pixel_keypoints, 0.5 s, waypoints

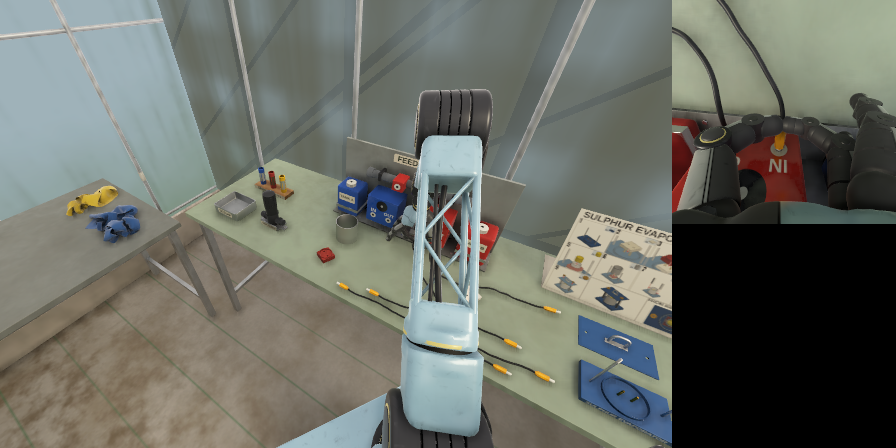R 311 64 1145, 6 69 72, -87 -31 37, 0, tips 0 -13 158, 30 94 177, 0 5 161, -30 94 176. Base. Head -23 41. Camera 1704, 0 -76 -65

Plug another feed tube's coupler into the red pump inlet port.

R583487507581520506576518506t500517489i500504498m500474480r500504498 B500500500
